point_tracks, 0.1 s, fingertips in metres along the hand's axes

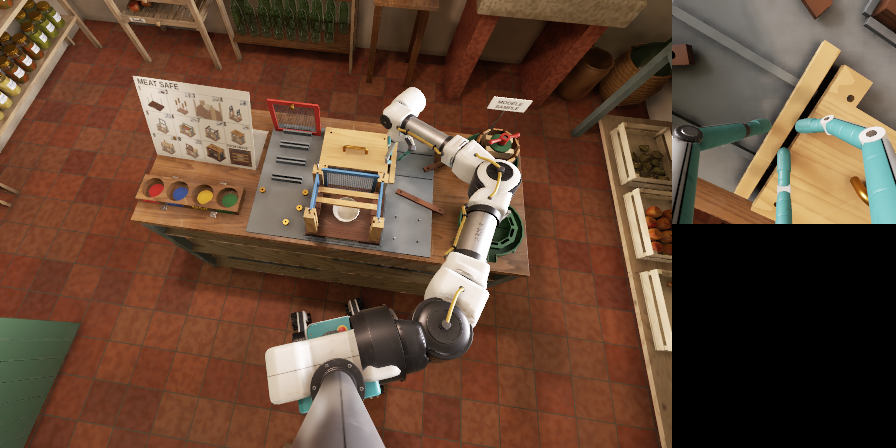R 225 -261 1201, 1 36 93, -99 -14 6, 30, tips 0 -22 200, 18 10 199, -18 10 199. Base. Camera 1071, 0 -36 -93
0: (397.7, 137.8, 1.089)
1: (398.4, 157.4, 1.199)
2: (385.7, 155.8, 1.202)
3 thumb: (0.000, -0.022, 0.200)
4 index: (0.018, 0.010, 0.199)
5 middle: (-0.018, 0.010, 0.199)
base: (0.000, 0.000, 0.000)

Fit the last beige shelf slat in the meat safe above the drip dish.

0: (397.6, 138.7, 1.094)
1: (398.7, 158.2, 1.205)
2: (385.4, 156.5, 1.208)
3 thumb: (0.000, -0.024, 0.200)
4 index: (0.020, 0.011, 0.199)
5 middle: (-0.020, 0.011, 0.200)
